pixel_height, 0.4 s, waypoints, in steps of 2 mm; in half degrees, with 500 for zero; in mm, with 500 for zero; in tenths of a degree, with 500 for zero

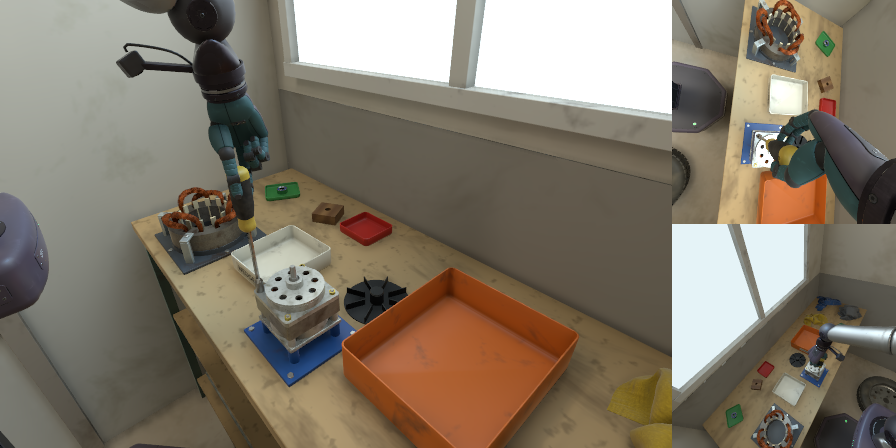R -157 240 511, 14 88 -45, -11 47 88, 33, tips 16 24 124, 24 71 125, 6 72 125, -10 43 56, -22 41 51. Base. Camera 1360, -3 51 86, 100 5 0

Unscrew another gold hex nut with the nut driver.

R237190560499365501486t500514497i499492499m500492497r500500500l501500500 B500499500
